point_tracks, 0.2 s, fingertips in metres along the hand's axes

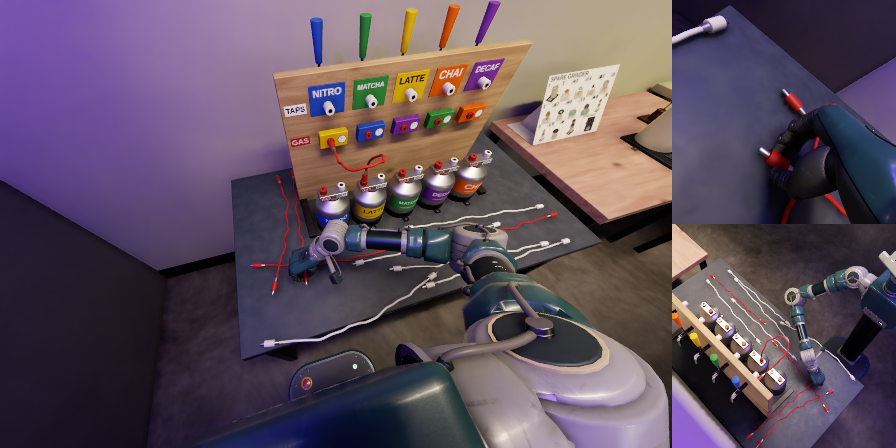R -99 168 735, 1 53 85, -98 19 -10, 12, tips 15 35 124, 24 62 125, 6 61 125, -10 41 57, -22 41 51. Base. Head -16 56. Camera 720, 0 -56 -83
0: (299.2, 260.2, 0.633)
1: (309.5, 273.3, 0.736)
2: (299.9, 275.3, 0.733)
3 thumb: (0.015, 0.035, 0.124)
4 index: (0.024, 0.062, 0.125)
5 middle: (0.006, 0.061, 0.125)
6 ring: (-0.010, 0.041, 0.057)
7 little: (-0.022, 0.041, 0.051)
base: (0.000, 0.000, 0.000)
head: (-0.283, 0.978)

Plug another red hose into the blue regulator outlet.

0: (298.0, 261.5, 0.616)
1: (307.0, 275.1, 0.719)
2: (300.7, 276.4, 0.717)
3 thumb: (0.018, 0.062, 0.113)
4 index: (0.022, 0.047, 0.120)
5 middle: (0.005, 0.046, 0.118)
7 little: (-0.021, 0.041, 0.052)
